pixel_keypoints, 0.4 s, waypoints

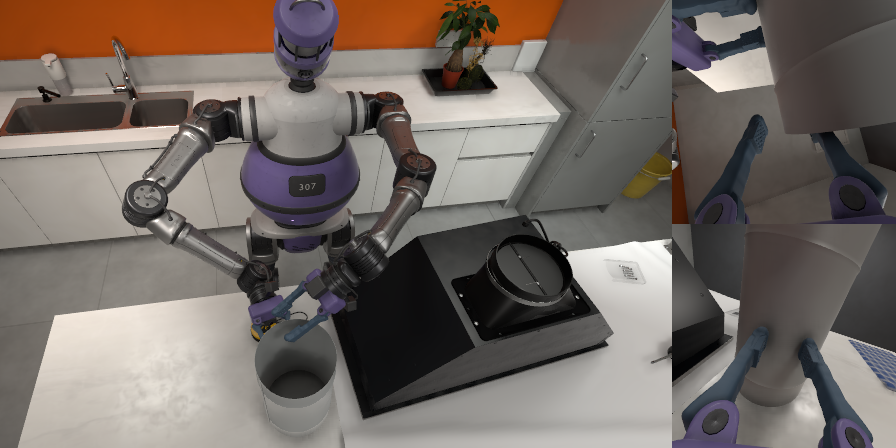R -123 283 934, 43 69 -58, -90 30 -32, 40. L -100 201 821, -76 64 11, 49 69 -54, 45. Camera 1034, 6 -64 -76

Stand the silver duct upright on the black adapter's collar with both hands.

R429621497458675497434691497 L493594503455668503441629503
